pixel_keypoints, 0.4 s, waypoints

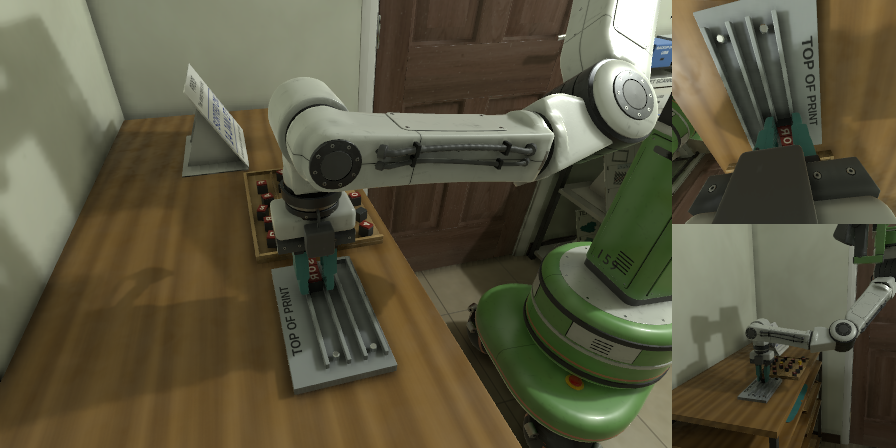R -28 75 532, 0 81 59, -97 15 -20, 24. Base. Camera 412, 0 -81 -59

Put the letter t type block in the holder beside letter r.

R474438467494551472462560472 B500500500
